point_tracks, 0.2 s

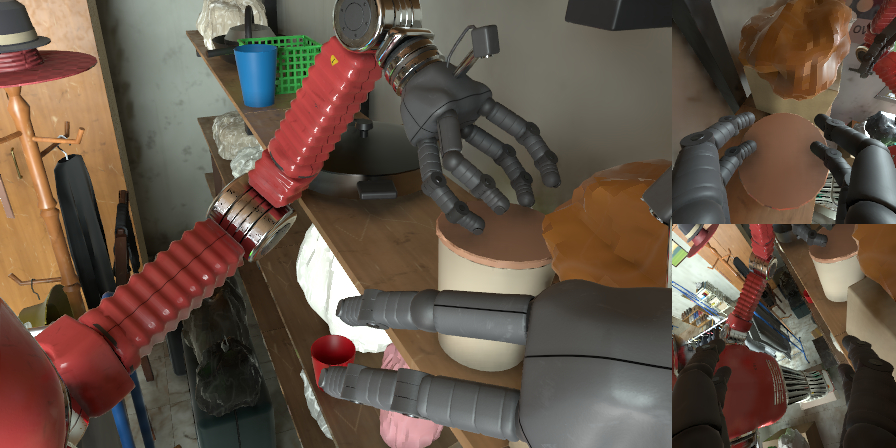R 74 87 289, -35 24 90, 90 34 26, 126, tips 18 -74 147, 18 74 147, -18 74 147, -18 -74 147. L 166 -26 502, 52 82 -25, -77 31 -56, 66, tips 18 41 147, 18 -41 147, -18 -41 146, -18 41 147. Camera 1961, 0 -87 -49
0: (674.8, 391.8, 0.180)
1: (350.2, 344.7, 0.269)
2: (574.4, 414.7, 0.308)
3: (0.018, -0.074, 0.147)
4: (0.018, 0.074, 0.147)
5: (-0.018, 0.074, 0.147)
6: (-0.018, -0.074, 0.147)
10: (438.2, 100.1, 0.532)
11: (482.1, 209.3, 0.478)
12: (534.8, 183.5, 0.526)
13: (0.018, 0.041, 0.147)
14: (0.018, -0.041, 0.147)
15: (-0.018, -0.041, 0.146)
16: (-0.018, 0.041, 0.147)

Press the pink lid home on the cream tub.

0: (674.1, 391.9, 0.180)
1: (349.7, 344.8, 0.269)
2: (574.0, 414.7, 0.308)
10: (438.4, 104.4, 0.534)
11: (482.0, 213.8, 0.479)
12: (534.8, 187.5, 0.528)
15: (-0.018, -0.042, 0.147)
